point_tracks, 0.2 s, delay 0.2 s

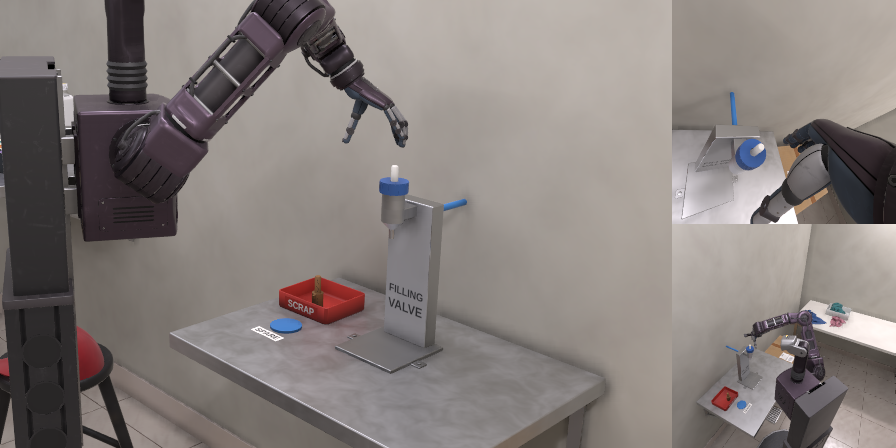R 70 -155 1660, -3 95 30, 100 3 0, 81, tips 13 -11 103, 17 86 105, 4 90 106, -11 90 102, -24 88 86. Base. Camera 775, 3 -96 -29
0: (376.2, 72.5, 1.625)
1: (345.8, 137.3, 1.660)
2: (400.6, 139.2, 1.660)
3: (0.013, -0.011, 0.103)
4: (0.017, 0.086, 0.105)
5: (0.004, 0.090, 0.106)
6: (-0.011, 0.090, 0.102)
7: (-0.024, 0.088, 0.086)
base: (0.000, 0.000, 0.000)

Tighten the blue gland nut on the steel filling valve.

0: (345.0, 59.6, 1.582)
1: (314.2, 126.3, 1.617)
2: (370.5, 128.5, 1.617)
4: (0.018, 0.089, 0.104)
